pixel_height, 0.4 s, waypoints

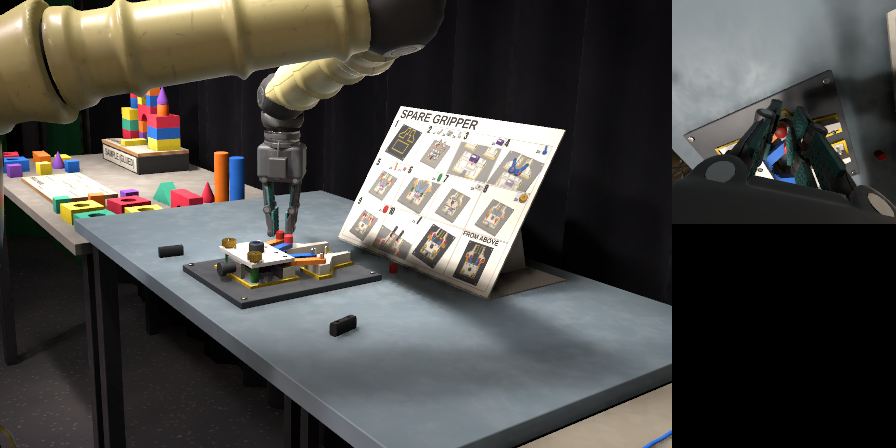R -91 340 1317, 0 100 1, 99 0 -11, 18. Base. Camera 408, 1 25 97, 100 -2 0

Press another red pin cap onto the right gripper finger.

R302205107500521500505 B500500500
